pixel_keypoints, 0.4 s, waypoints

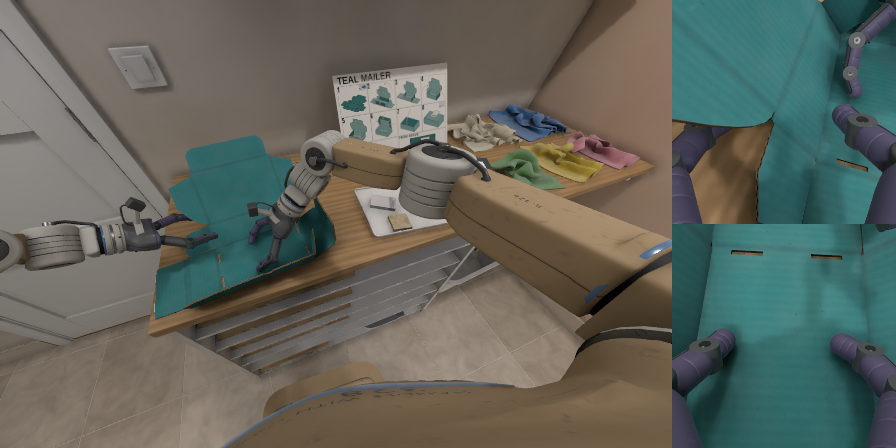R -197 71 554, -61 71 36, -44 -68 58, 70, tips 0 -44 145, 0 42 146. L -328 7 557, 67 -14 73, 69 49 -53, 70, tips 0 44 146, 0 -43 146. Base. Camera 482, 0 -66 -76

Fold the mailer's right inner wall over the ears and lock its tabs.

R446494513426568511417525518t500500500i500502502 L317517492385525474374492491i500500500 B500500500
